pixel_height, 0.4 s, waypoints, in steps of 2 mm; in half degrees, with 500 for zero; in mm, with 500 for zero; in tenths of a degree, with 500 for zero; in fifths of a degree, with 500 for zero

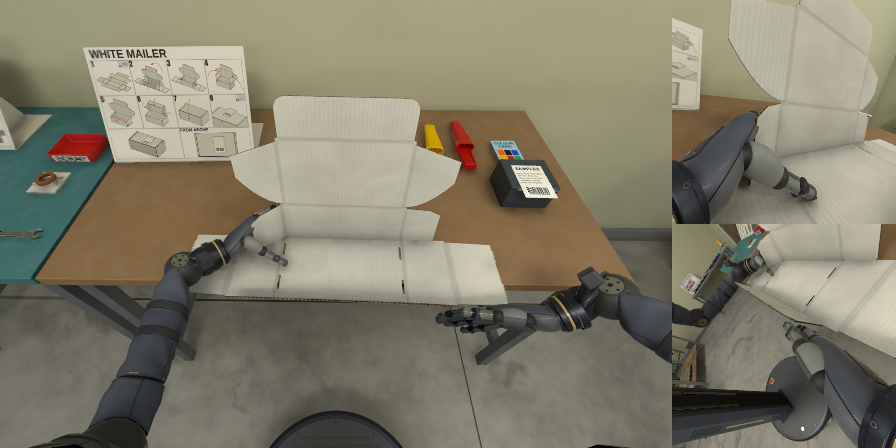R 255 558 144, -59 34 -73, -61 40 68, 30, tips 55 104 75, 27 143 97, 4 153 102, -18 147 96, -39 121 88. L -119 590 422, 87 48 10, -13 42 -90, 96, tips 29 12 123, 21 -107 123, 4 -106 125, -12 -107 122, -28 -105 102. Base. Head 0 52. Camera 1419, 0 79 62, 100 0 0

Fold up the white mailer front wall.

R481329449501500499501t500500500i500500500m500500500r500500500l499502498 L286241407503501502499t472510494i501499499m500500500r500500499l500500500 B500500500 E501499
